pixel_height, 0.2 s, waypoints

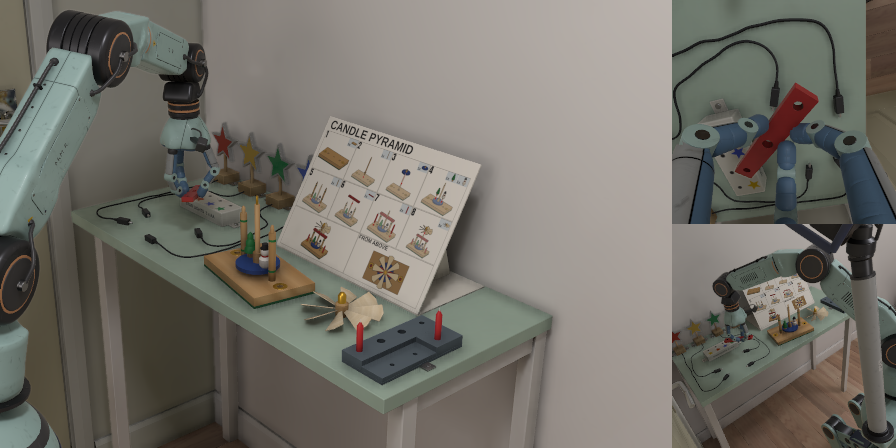R -277 629 1706, 1 100 -2, -100 1 3, 17, tips 0 -24 146, 10 9 144, -9 8 143. Base. Camera 724, 1 38 93, 100 -2 0

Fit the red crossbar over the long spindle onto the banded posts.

R191187104499518499485t500511496i494492495m503495498
